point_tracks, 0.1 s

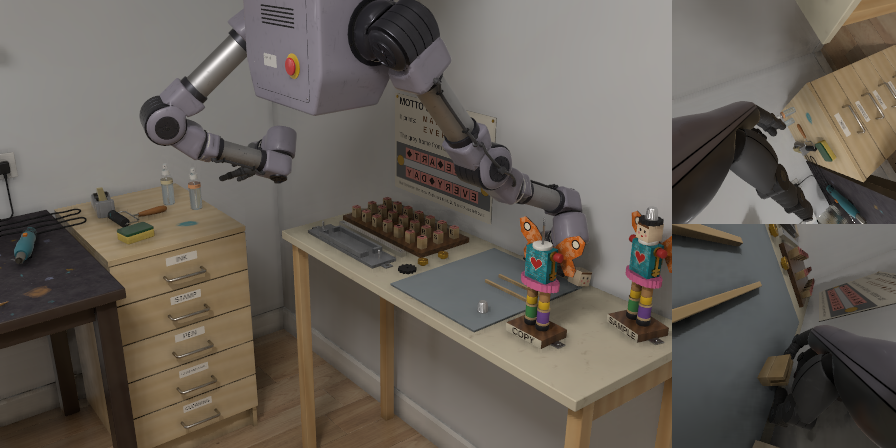R 536 116 1936, 41 64 65, -61 -34 72, 16, tips 16 25 108, 23 67 109, 5 44 74, -11 40 66, -27 37 60. L -279 -128 2057, -89 38 26, -23 13 -96, 96, tips 15 12 123, 26 -105 124, 5 -106 125, -16 -106 122, -40 -102 103. Base. Camera 1643, -3 -93 -37
0: (536.7, 239.4, 1.857)
1: (553.8, 271.9, 1.923)
2: (542.4, 266.5, 1.948)
3: (0.016, 0.025, 0.108)
4: (0.023, 0.067, 0.109)
5: (0.005, 0.044, 0.074)
6: (-0.011, 0.040, 0.066)
7: (-0.027, 0.037, 0.060)
10: (269.6, 157.3, 2.026)
11: (222.7, 176.7, 2.001)
12: (238.3, 173.7, 2.113)
13: (0.015, 0.012, 0.123)
14: (0.026, -0.105, 0.124)
15: (0.005, -0.106, 0.125)
16: (-0.016, -0.106, 0.122)
17: (-0.040, -0.102, 0.103)
base: (0.000, 0.000, 0.000)

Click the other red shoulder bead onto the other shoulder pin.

0: (536.2, 239.8, 1.857)
1: (552.6, 272.1, 1.924)
2: (542.7, 267.4, 1.946)
3: (0.016, 0.029, 0.108)
4: (0.023, 0.064, 0.109)
7: (-0.027, 0.037, 0.059)
10: (269.6, 157.4, 2.026)
11: (222.7, 176.8, 2.001)
12: (238.3, 173.8, 2.113)
